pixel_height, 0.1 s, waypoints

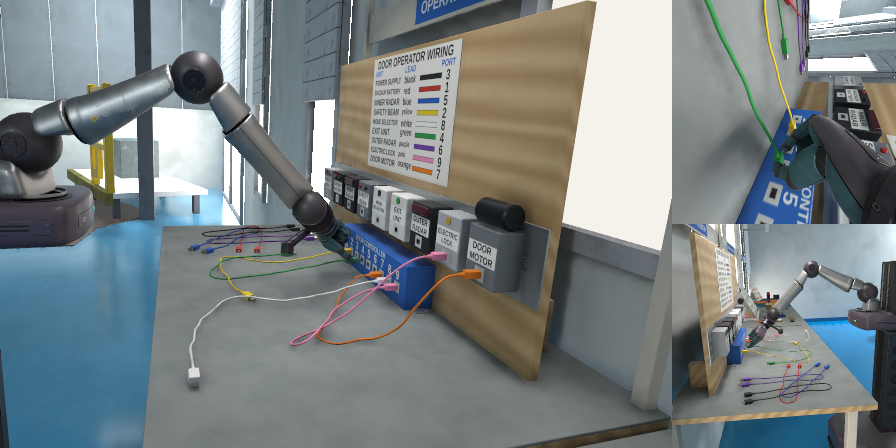R 51 345 1205, 70 68 22, -31 0 95, 4, tips 15 33 124, 16 58 125, 7 45 63, -10 42 56, -22 42 50. Base. Camera 392, 1 21 98, 100 -6 0

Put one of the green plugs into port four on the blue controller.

R350256047500499500496t502515495i503484494m500499501r500500500l501499501 B500500500
